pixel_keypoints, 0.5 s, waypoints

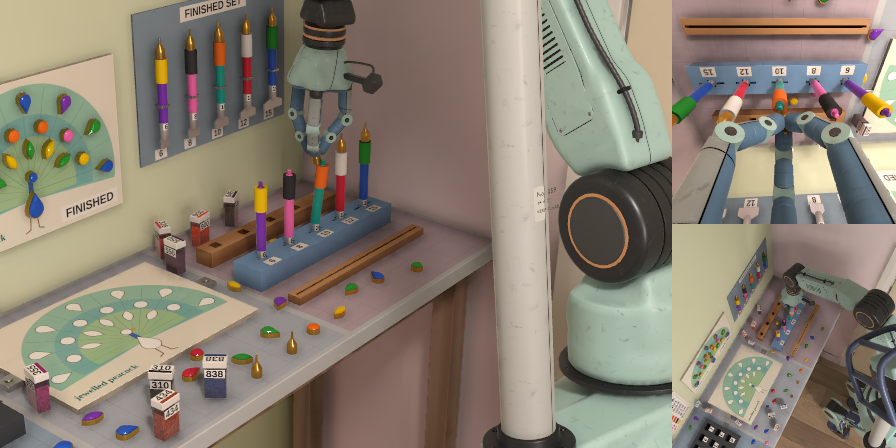R -29 -113 1613, -8 91 40, -92 8 -37, 0, tips 0 -7 146, 7 4 147, -8 4 147. Camera 733, 2 -91 -41

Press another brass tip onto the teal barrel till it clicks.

R484281505484399504474400505t500502499i494496497m507496496
